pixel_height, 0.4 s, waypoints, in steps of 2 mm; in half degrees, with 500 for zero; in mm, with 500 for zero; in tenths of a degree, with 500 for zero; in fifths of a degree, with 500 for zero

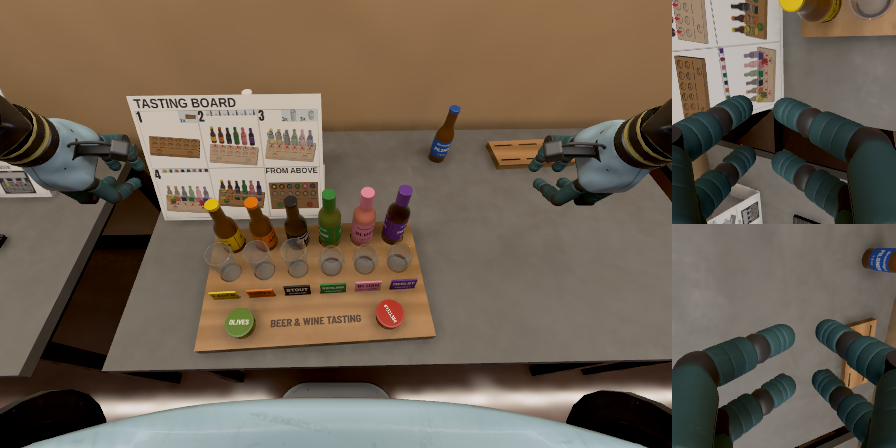R 330 346 297, 0 92 39, 1 -39 92, 12, tips 18 -1 127, 19 27 131, -19 27 131, -19 0 125. L -329 345 299, 0 92 39, 0 39 -92, 12, tips 19 1 128, 19 -27 131, -19 -27 131, -19 0 125. Base. Head 0 57. Camera 1470, 0 84 54, 100 0 0

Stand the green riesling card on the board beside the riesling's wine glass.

done
